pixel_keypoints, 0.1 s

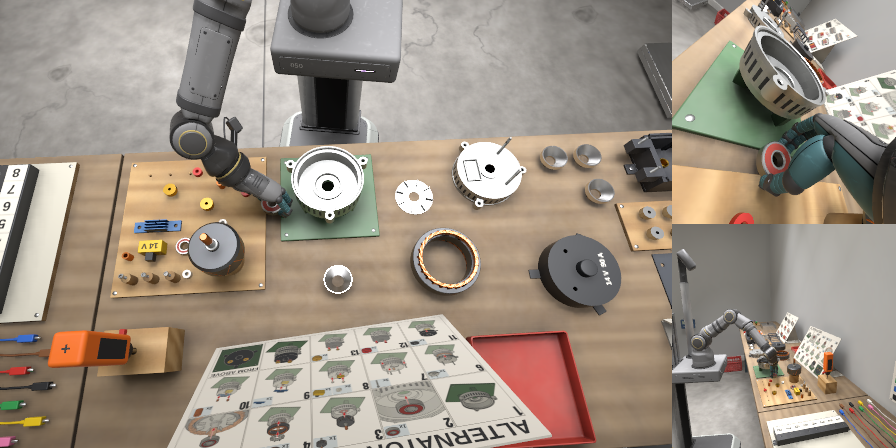R -127 -42 717, -1 35 94, 89 42 -14, 40, tips 13 9 104, 18 63 105, 3 62 105. Base. Camera 674, 1 -35 -94

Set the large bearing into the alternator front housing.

R423414455425452461445466464t501515498i500490498m500494498 B500500500
